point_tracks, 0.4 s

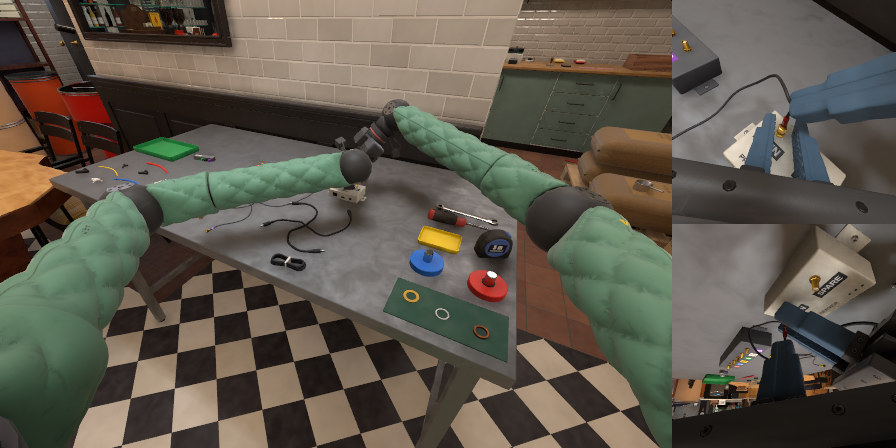R 34 -183 888, -67 61 42, 20 69 -69, 0. L 24 -146 907, -11 -2 99, 99 -7 11, 18. Camera 464, 0 -81 -59
0: (373.3, 137.5, 0.839)
1: (345.0, 163.6, 0.895)
2: (346.4, 167.1, 0.882)
10: (347.9, 171.9, 0.787)
11: (348.1, 177.6, 0.909)
12: (336.4, 178.2, 0.905)

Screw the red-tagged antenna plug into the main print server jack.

0: (373.2, 137.6, 0.839)
1: (344.9, 163.8, 0.896)
2: (346.4, 167.3, 0.882)
10: (347.9, 172.0, 0.787)
11: (345.3, 177.8, 0.907)
12: (339.2, 178.1, 0.905)
